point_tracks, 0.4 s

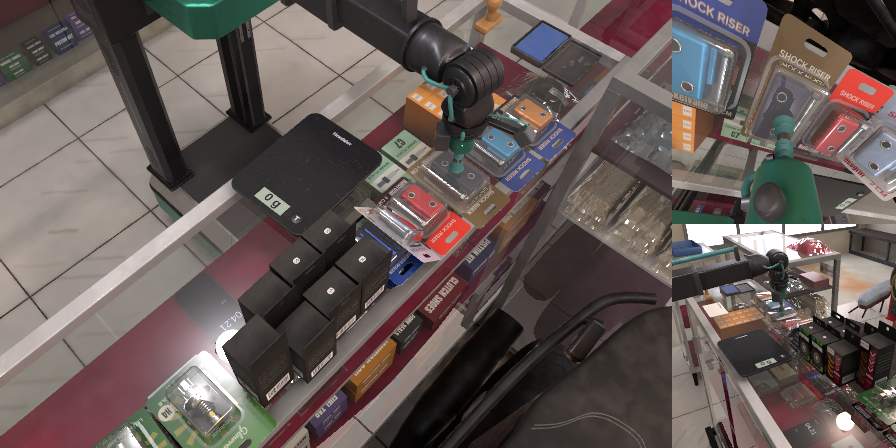R 200 -93 984, 4 58 82, -12 81 -57, 40. Camera 820, -1 -53 -85
0: (465.1, 114.5, 0.886)
1: (455.4, 153.4, 1.001)
2: (455.4, 180.9, 0.967)

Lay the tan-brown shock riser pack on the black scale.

0: (467.6, 121.9, 0.891)
1: (454.4, 165.8, 0.997)
2: (454.3, 175.2, 0.987)
